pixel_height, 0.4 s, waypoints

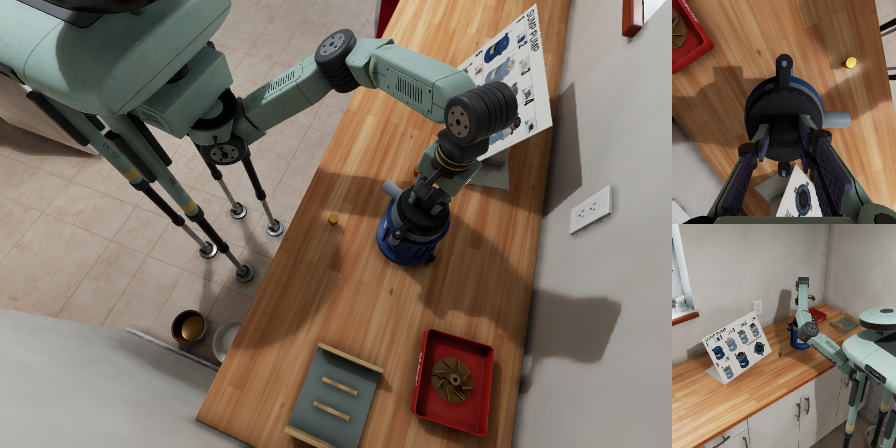R 202 578 314, 0 100 0, -70 0 71, 34. Base. Camera 798, 2 91 41, 100 -2 0

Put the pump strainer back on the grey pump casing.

R426200214500500500492 B500500500
